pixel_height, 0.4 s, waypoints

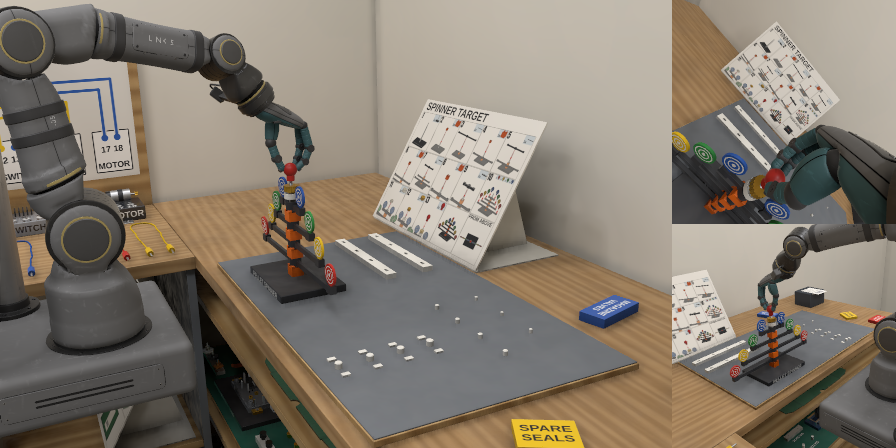R -89 262 1225, 3 100 -2, 91 -2 41, 14, tips 12 24 104, 20 50 105, 5 52 106. Base. Camera 487, -1 29 96, 100 4 0

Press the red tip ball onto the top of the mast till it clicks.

R289169216500500500486t500514495i499495498m500491496
